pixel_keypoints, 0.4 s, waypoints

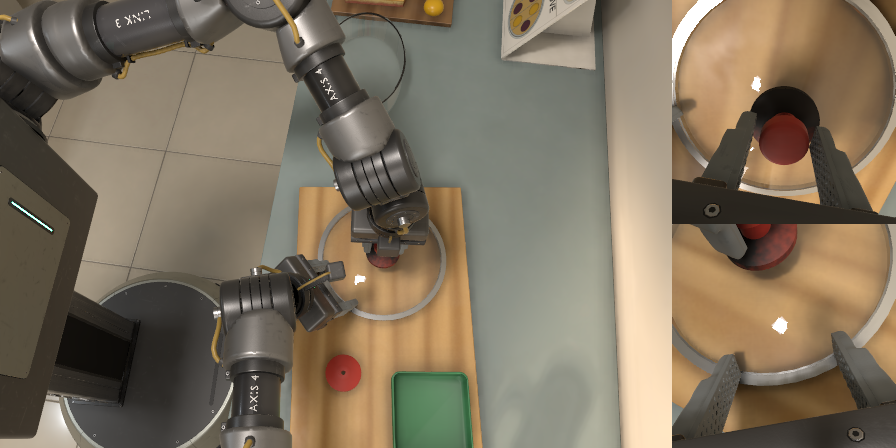R 0 103 898, 49 -1 87, 57 76 -31, 72. L 79 36 880, 1 37 93, 100 4 -3, 43. Base. Camera 909, -1 -37 -93

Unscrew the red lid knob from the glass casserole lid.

R461604507484559508516627506 L554491500559536499537528502 B500500500
